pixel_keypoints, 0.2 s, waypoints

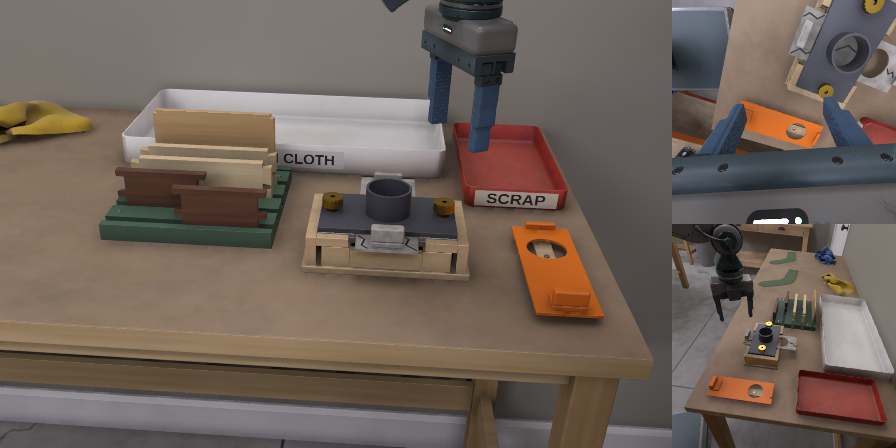R 133 -107 816, -3 88 47, -37 -45 81, 78. Camera 496, 2 -88 -47

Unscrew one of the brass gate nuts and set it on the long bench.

R628187542620368543614328536
